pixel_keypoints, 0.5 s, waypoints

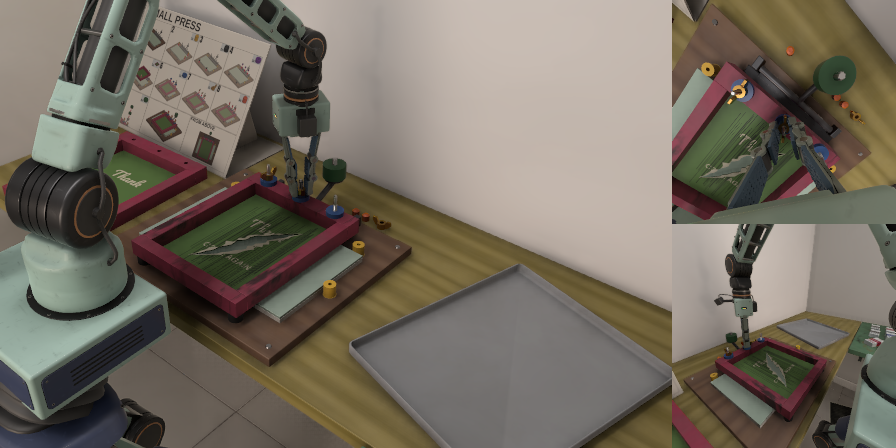R -69 -78 1391, -3 83 56, 95 -15 27, 17. Base. Camera 1621, 3 -83 -56

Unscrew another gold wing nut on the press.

R465356500456446492473432508 B500500500
